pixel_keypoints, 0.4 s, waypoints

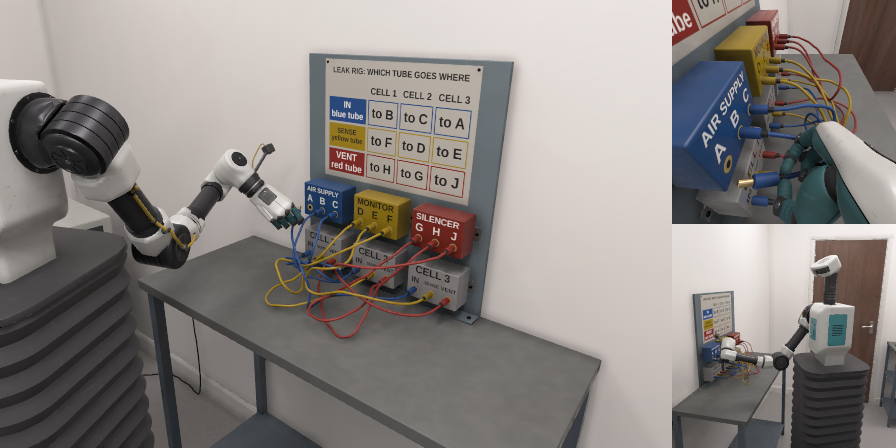R -108 -3 1336, 41 59 69, 64 35 -68, 0, tips 15 36 107, 20 55 108, 7 45 63, -11 43 56, -22 41 51. Base. Camera 636, 1 -93 -36

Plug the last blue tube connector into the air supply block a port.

R438455509461496505463502504t503507496i500494497m500500500r500500500l500500500 B500500500
